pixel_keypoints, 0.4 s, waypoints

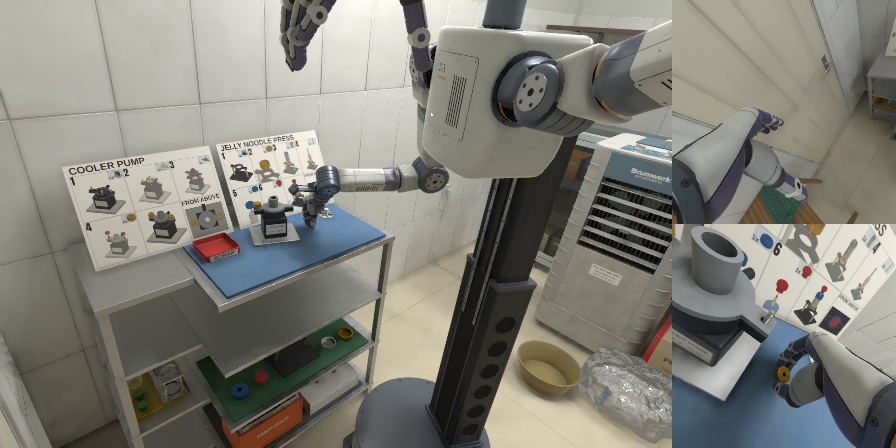R -86 -3 1346, -6 88 47, -36 -46 81, 18, tips 15 31 123, 23 63 124, 6 65 124, -10 43 56, -22 42 51. L 22 -149 348, -6 88 47, 97 -5 22, 96, tips 15 12 123, 21 -106 124, 4 -106 125, -13 -107 122, -28 -104 102. Camera 676, 6 -88 -47

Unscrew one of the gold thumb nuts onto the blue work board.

R475457506475507511473502502t502508498i499496499m500495499r500500500l501499501 L539080499585253499459244499
